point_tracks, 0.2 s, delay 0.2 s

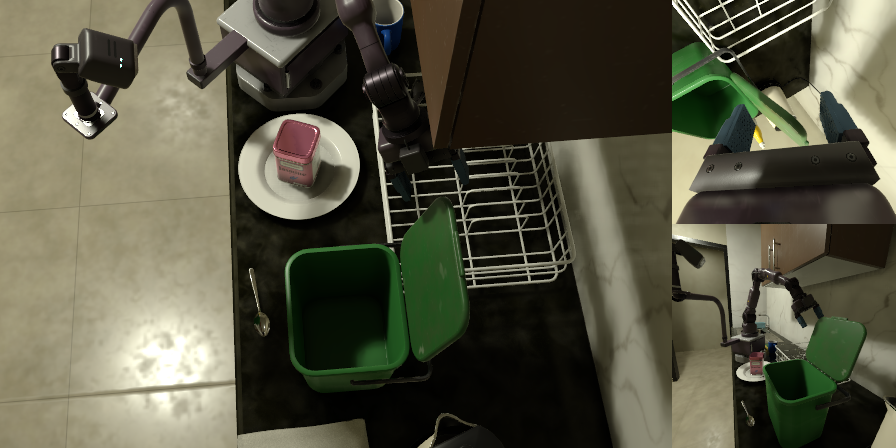R 147 -67 1236, 43 68 59, 90 -25 -37, 81. Camera 1438, -1 -43 -90
0: (402.0, 118.4, 1.165)
1: (401.7, 187.5, 1.255)
2: (464.9, 169.1, 1.218)

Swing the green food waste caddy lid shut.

0: (403.1, 131.1, 1.156)
1: (403.1, 199.8, 1.246)
2: (466.6, 181.2, 1.209)
